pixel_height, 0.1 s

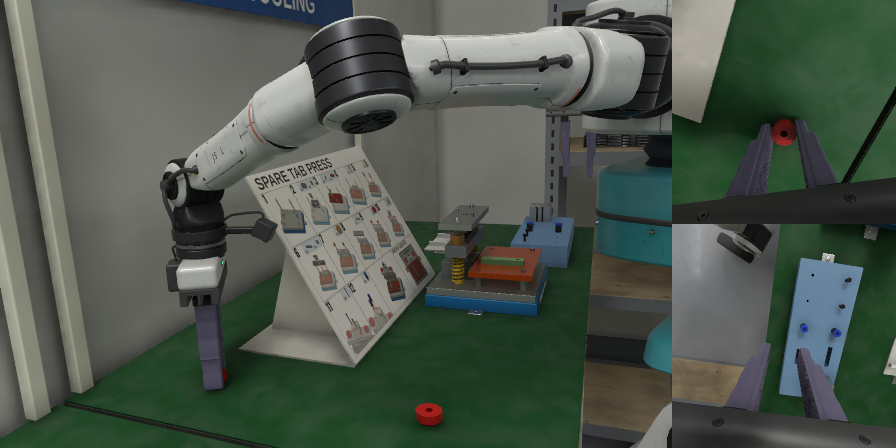R 506 193 1252, 0 100 0, -91 0 41, 34. L -184 355 726, -1 100 0, 10 0 -99, 29. Base. Camera 370, -1 22 98, 100 6 0

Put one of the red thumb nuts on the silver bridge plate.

L213360031500500500472 B500500500
